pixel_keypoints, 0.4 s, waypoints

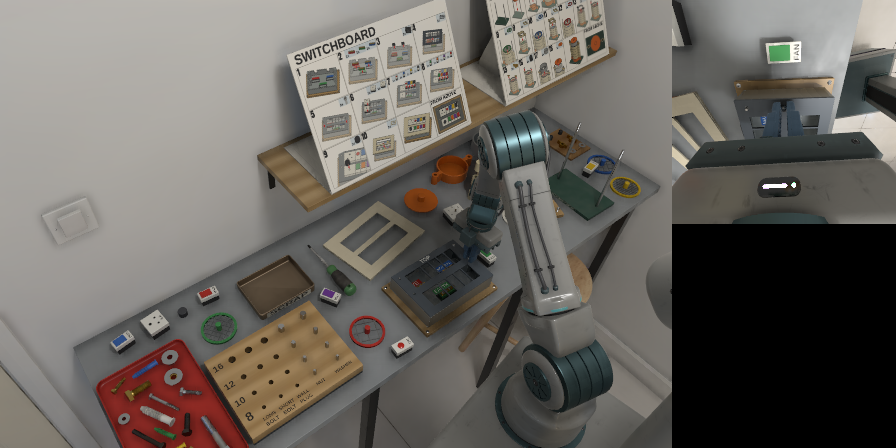R 338 79 1433, -1 68 74, 63 58 -52, 8. Base. Camera 1182, 0 -68 -74

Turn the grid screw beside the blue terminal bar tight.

R642497501632541500632550501 B500500500
